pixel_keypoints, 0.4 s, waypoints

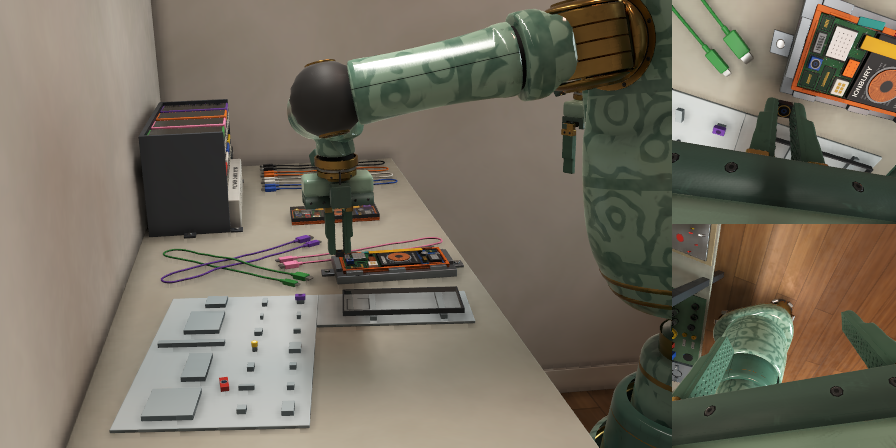R 486 -121 1606, 4 95 30, 76 -23 61, 110. L 6 36 1369, 3 95 31, 99 -8 12, 14. Base. Camera 1285, -3 -95 -31

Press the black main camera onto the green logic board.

R752313500 L512433523522535521506536523
